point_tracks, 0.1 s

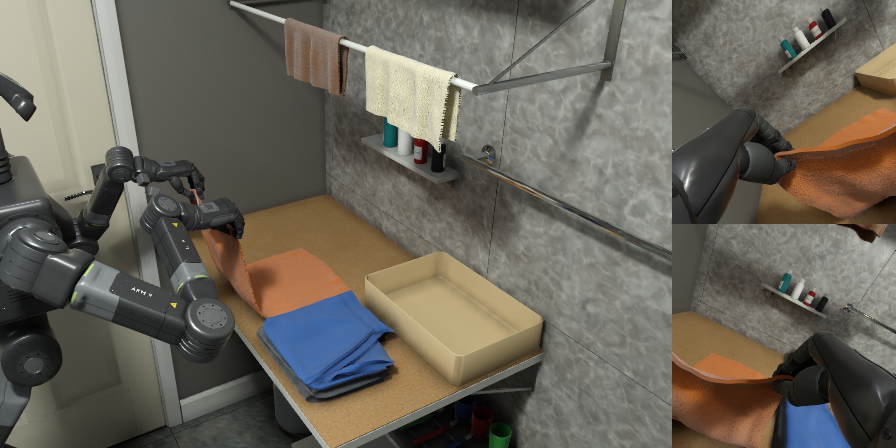R -253 12 1570, 27 54 80, 75 -63 17, 0, tips 15 41 124, 22 52 126, 2 47 124, -12 47 122, -27 48 109. L -369 -78 1746, 44 68 59, -75 64 -17, 0, tips 15 -37 125, 22 -50 125, 3 -49 125, -13 -47 122, -28 -49 109. Base. Camera 1806, -1 -89 -46
0: (209.3, 200.0, 1.475)
1: (227.3, 230.7, 1.569)
2: (233.7, 225.5, 1.572)
3: (0.015, 0.041, 0.124)
4: (0.022, 0.052, 0.126)
5: (0.002, 0.047, 0.124)
6: (-0.012, 0.047, 0.122)
7: (-0.027, 0.048, 0.109)
10: (171.7, 161.5, 1.675)
11: (194.9, 196.5, 1.744)
12: (200.8, 191.8, 1.747)
13: (0.015, -0.037, 0.125)
14: (0.022, -0.050, 0.125)
15: (0.003, -0.049, 0.125)
16: (-0.013, -0.047, 0.122)
17: (-0.028, -0.049, 0.109)
base: (0.000, 0.000, 0.000)

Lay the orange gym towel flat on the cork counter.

0: (206.0, 206.5, 1.478)
1: (221.7, 238.5, 1.570)
2: (228.4, 233.6, 1.574)
3: (0.020, 0.074, 0.106)
4: (0.019, 0.029, 0.115)
5: (0.005, 0.039, 0.120)
6: (-0.012, 0.048, 0.122)
7: (-0.027, 0.049, 0.109)
10: (169.2, 167.1, 1.678)
11: (190.0, 203.4, 1.745)
12: (196.2, 199.1, 1.749)
13: (0.019, -0.074, 0.107)
14: (0.018, -0.030, 0.116)
15: (0.005, -0.040, 0.120)
